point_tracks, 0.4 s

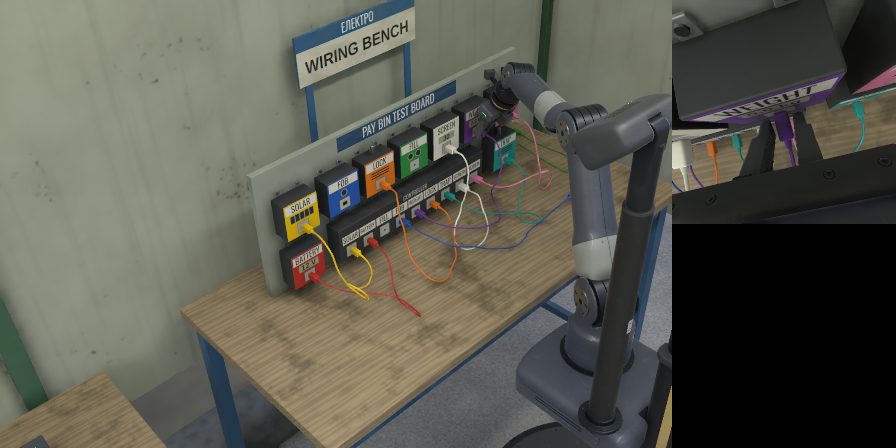R 400 -257 2058, -24 49 84, 76 -44 47, 23. Base. Camera 1242, -8 -81 -58
0: (499.7, 101.9, 1.957)
1: (475.9, 132.2, 2.047)
2: (486.3, 126.3, 2.068)
base: (0.000, 0.000, 0.000)

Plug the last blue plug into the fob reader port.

0: (500.3, 101.6, 1.955)
1: (475.0, 132.7, 2.043)
2: (488.1, 125.3, 2.068)
